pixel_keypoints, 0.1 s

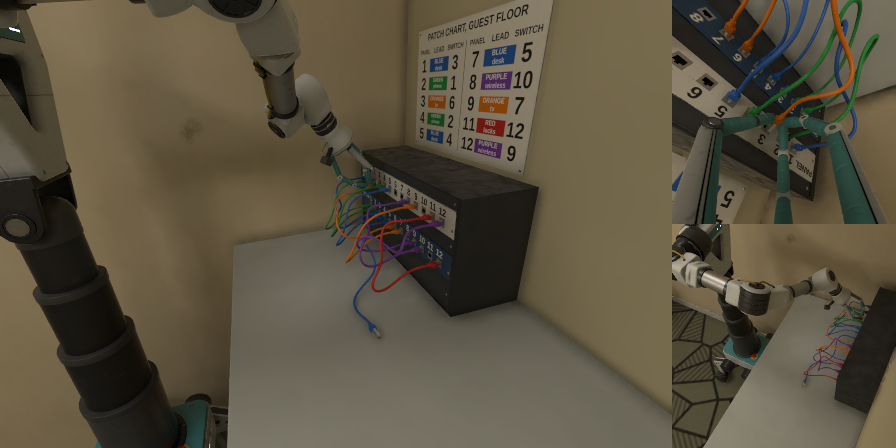R 87 -113 887, 53 57 62, -59 -28 76, 7, tips 0 -21 199, 4 2 200, -4 1 200. Base. Camera 1262, -6 -92 -40

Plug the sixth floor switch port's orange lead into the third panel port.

R509394497535442494527439501t500509498i485492493m515493493 B500500500
